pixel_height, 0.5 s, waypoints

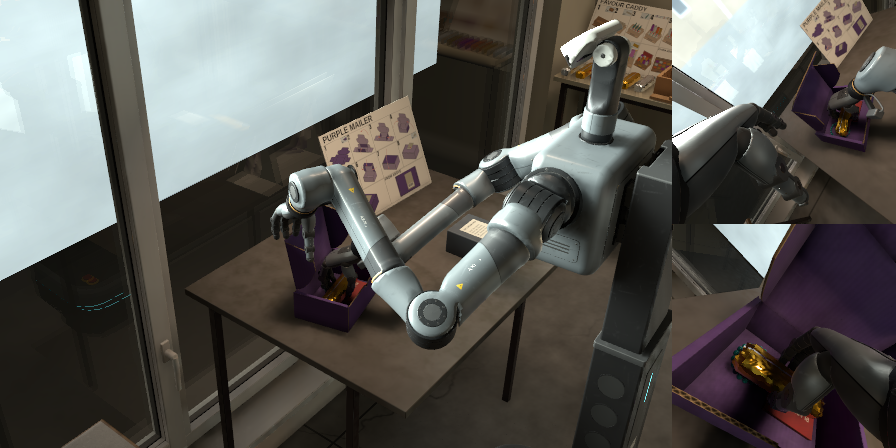R 2 1217 1654, -1 100 1, -90 -1 43, 40, tips 17 16 123, 26 72 124, 6 73 125, -15 73 121. L -81 944 1449, 1 100 -1, 43 -2 -90, 93, tips 16 8 123, 29 -102 125, 6 -101 125, -17 -101 121. Camera 1263, 0 53 85, 100 0 0

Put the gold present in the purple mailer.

R337289039500500500499t500499500i500501500m500501500r500501500 L299242319500500500499t500500500i500500500m500500500r500500500
